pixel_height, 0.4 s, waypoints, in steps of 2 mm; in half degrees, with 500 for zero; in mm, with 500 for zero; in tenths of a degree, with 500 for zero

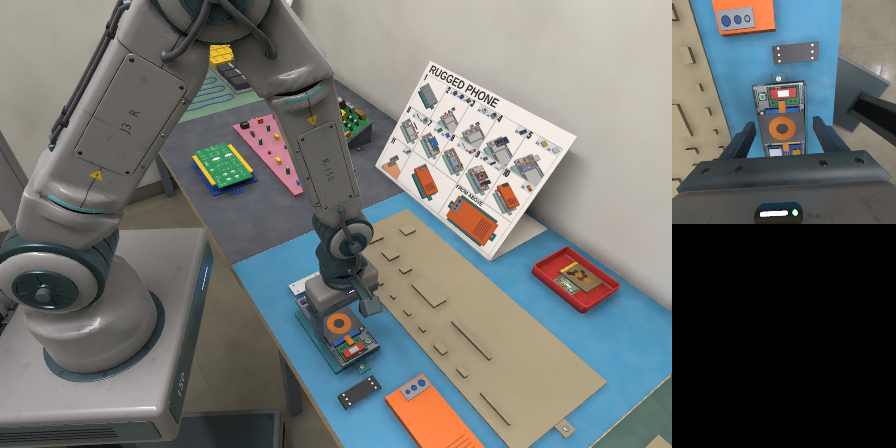R 10 652 461, 1 100 0, -85 1 -53, 82. Base. Camera 1523, 0 68 74, 100 0 0

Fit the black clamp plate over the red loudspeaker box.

R357366430500500501502 B500500500
